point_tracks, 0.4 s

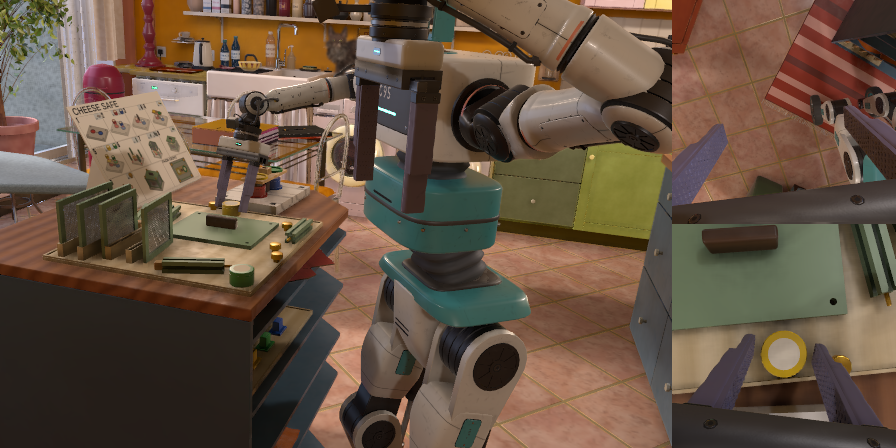R -263 -48 1553, -22 98 2, -87 -20 45, 63. L 59 -46 729, -5 95 32, -35 -32 88, 128. Base. Camera 1356, 5 -95 -32
0: (240.6, 157.3, 1.551)
1: (243.7, 207.2, 1.535)
2: (217.4, 201.0, 1.572)
10: (393.7, 80.3, 0.691)
11: (361.2, 169.0, 0.794)
12: (414.0, 202.0, 0.664)
base: (0.000, 0.000, 0.000)

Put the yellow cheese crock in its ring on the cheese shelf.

0: (240.6, 157.4, 1.551)
1: (239.5, 206.2, 1.540)
2: (221.5, 202.0, 1.566)
10: (393.7, 80.5, 0.691)
11: (361.2, 169.2, 0.795)
12: (413.9, 202.2, 0.664)
